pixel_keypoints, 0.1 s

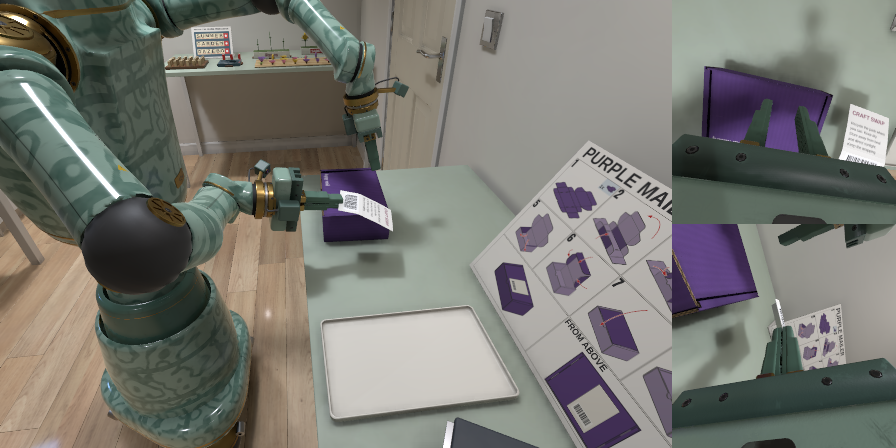R -1 -43 696, 95 0 30, 18 -80 -57, 0. L 83 -140 806, 24 78 58, 6 58 -81, 30. Base. Camera 505, -1 -82 -58

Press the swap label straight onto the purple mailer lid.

R437445560495450560496441565 L526326500 B500500500
